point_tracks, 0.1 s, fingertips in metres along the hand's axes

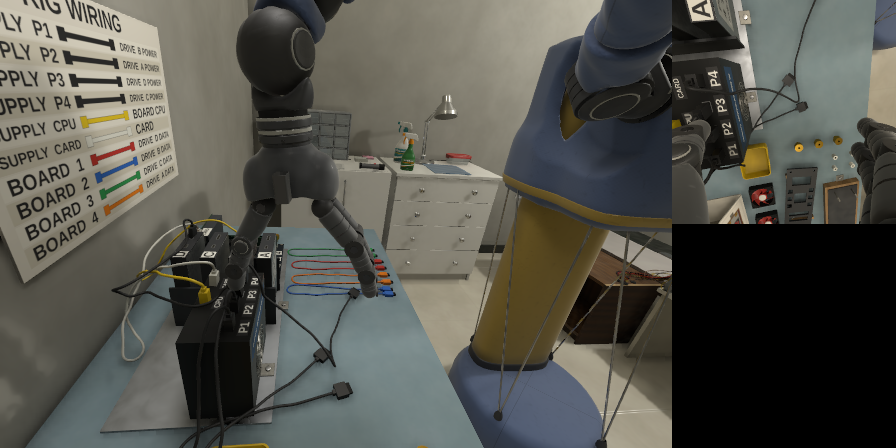R -46 72 404, 5 92 40, 100 -2 -9, 152, tips 0 -94 176, 15 91 178, -15 90 178. Base. Camera 1231, 7 -91 -41
0: (291.3, 190.6, 0.357)
1: (239.2, 276.2, 0.412)
2: (365.4, 275.9, 0.397)
3 thumb: (0.000, -0.094, 0.176)
4 index: (0.015, 0.091, 0.178)
5 middle: (-0.015, 0.090, 0.178)
base: (0.000, 0.000, 0.000)

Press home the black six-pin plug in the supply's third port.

0: (289.2, 193.9, 0.358)
1: (239.1, 279.8, 0.413)
2: (364.7, 277.6, 0.397)
3 thumb: (0.000, -0.091, 0.177)
4 index: (0.015, 0.090, 0.178)
base: (0.000, 0.000, -0.001)
